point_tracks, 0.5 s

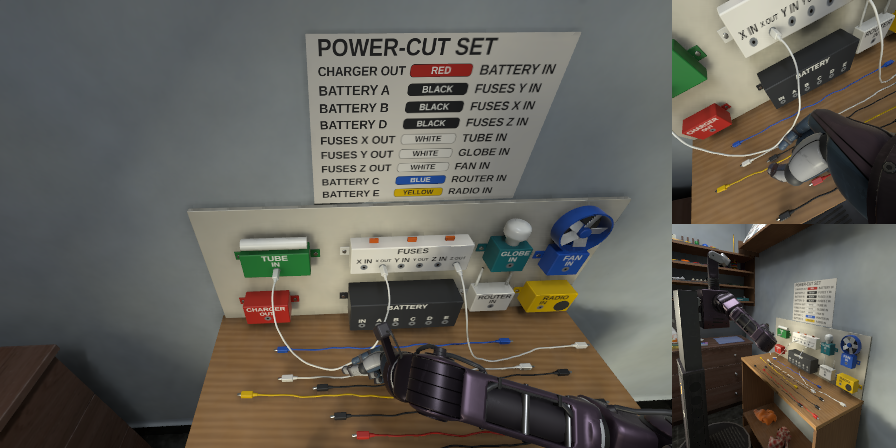R 30 252 546, -78 39 49, 51 -4 86, 12, tips 13 22 105, 13 57 106, 5 36 62, -8 34 55, -18 33 50. Base. Head -8 38. Camera 1518, 0 -79 -61
0: (412.6, 351.1, 0.488)
1: (347.8, 367.7, 0.533)
2: (356.0, 360.0, 0.560)
3: (0.013, 0.022, 0.105)
4: (0.013, 0.057, 0.106)
5: (0.005, 0.036, 0.062)
6: (-0.008, 0.034, 0.055)
7: (-0.018, 0.033, 0.050)
base: (0.000, 0.000, 0.000)
head: (-0.136, 0.656)

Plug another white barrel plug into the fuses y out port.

0: (342.4, 360.2, 0.526)
1: (298.6, 391.6, 0.570)
2: (304.3, 376.8, 0.598)
4: (0.013, 0.056, 0.106)
5: (0.006, 0.036, 0.063)
